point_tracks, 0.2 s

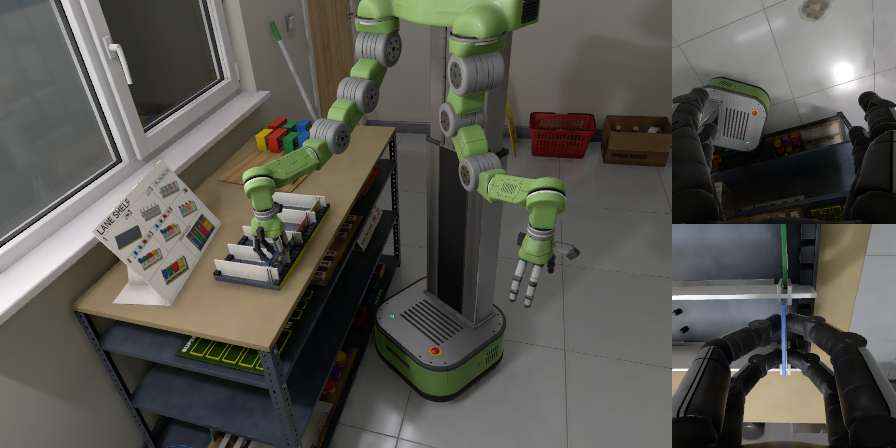R -183 97 1461, 8 81 58, 94 12 -31, 0, tips 18 -6 146, 18 7 146, -18 7 146, -18 -7 146. L 493 147 1245, 10 82 56, -63 49 -60, 126, tips 18 74 147, 18 -74 147, -18 -74 147, -18 74 147. Base. Camera 957, -10 -82 -56
0: (266.1, 222.7, 1.392)
1: (269.7, 255.3, 1.464)
2: (275.9, 256.3, 1.458)
3: (0.018, -0.006, 0.146)
4: (0.018, 0.007, 0.146)
5: (-0.018, 0.007, 0.146)
6: (-0.018, -0.007, 0.146)
10: (537.6, 243.3, 1.178)
11: (519.6, 298.4, 1.201)
12: (542.6, 265.9, 1.289)
13: (0.018, 0.074, 0.147)
14: (0.018, -0.074, 0.147)
15: (-0.018, -0.074, 0.147)
16: (-0.018, 0.074, 0.147)
base: (0.000, 0.000, 0.000)

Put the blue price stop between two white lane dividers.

0: (266.4, 224.6, 1.395)
1: (269.9, 257.0, 1.467)
2: (276.1, 258.0, 1.461)
3: (0.018, 0.010, 0.138)
4: (0.019, -0.016, 0.134)
5: (-0.017, -0.016, 0.134)
6: (-0.017, 0.014, 0.135)
10: (537.5, 243.3, 1.178)
11: (519.6, 298.5, 1.201)
12: (542.5, 265.9, 1.289)
